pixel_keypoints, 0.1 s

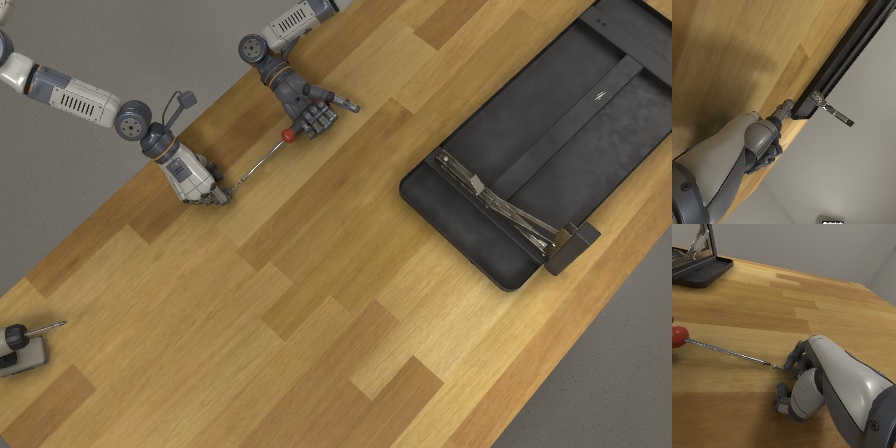R -220 -76 1310, 43 16 89, 44 82 -37, 11, tips 17 28 107, 18 65 108, 7 44 74, -10 40 66, -21 39 59. L -5 -191 1247, 45 58 -68, -52 -45 -73, 0, tips 66 -95 80, 22 -36 65, 5 -33 66, -12 -32 66, -28 -38 70. Camera 1205, -3 -33 -94

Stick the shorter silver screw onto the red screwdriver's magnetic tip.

R356423496388436497394450499t501502499i500500500m500500500r500500500l500500500 L470306499494344499499352499t498499500i500497494m500496493r501499496l500499499
